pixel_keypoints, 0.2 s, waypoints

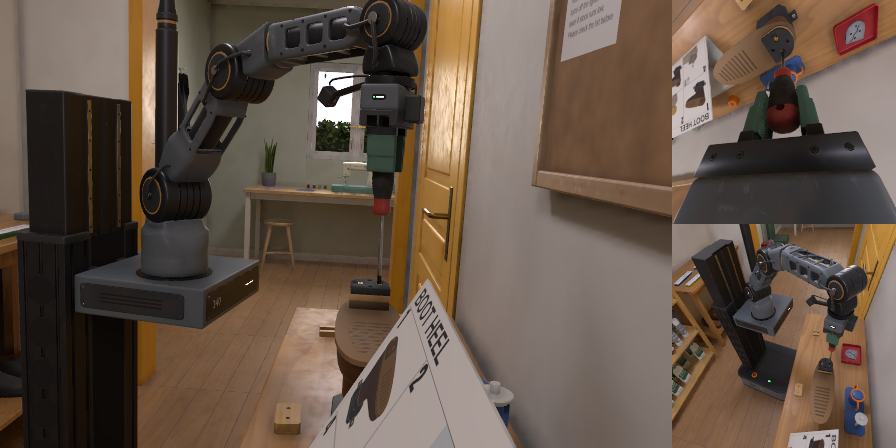R 70 -85 765, -5 99 13, 36 -11 93, 31. Base. Camera 390, 5 -99 -14

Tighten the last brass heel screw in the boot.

R553277501544407507552407495 B500500500
